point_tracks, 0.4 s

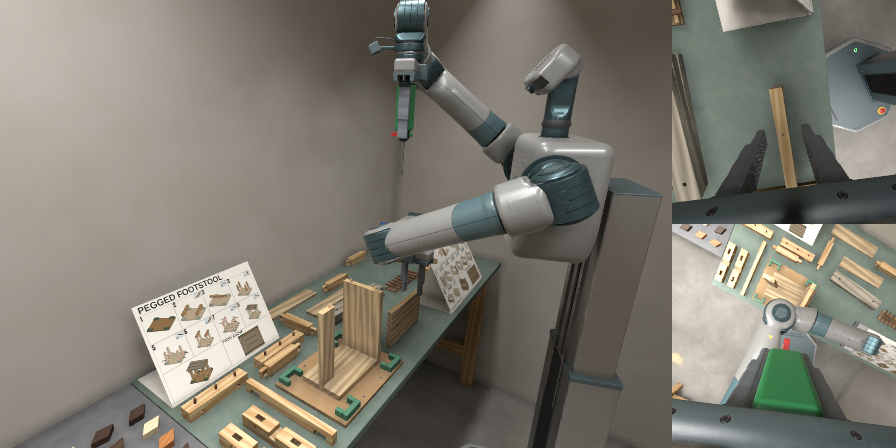R 170 -228 962, -2 95 30, 30 -28 91, 42. L 279 244 1416, 0 95 30, 79 19 -58, 50. Base. Camera 823, 1 -95 -31
0: (406.3, 80.8, 0.927)
1: (401.1, 132.6, 0.934)
2: (404.6, 131.1, 0.991)
10: (412.9, 259.0, 1.379)
11: (419.6, 291.9, 1.395)
12: (402.3, 286.5, 1.436)
base: (0.000, 0.000, 0.000)

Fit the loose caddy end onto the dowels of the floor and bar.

0: (406.3, 80.4, 0.926)
1: (401.4, 132.1, 0.939)
2: (404.3, 130.8, 0.986)
10: (411.6, 275.5, 1.400)
11: (418.0, 307.8, 1.416)
12: (400.9, 301.9, 1.456)
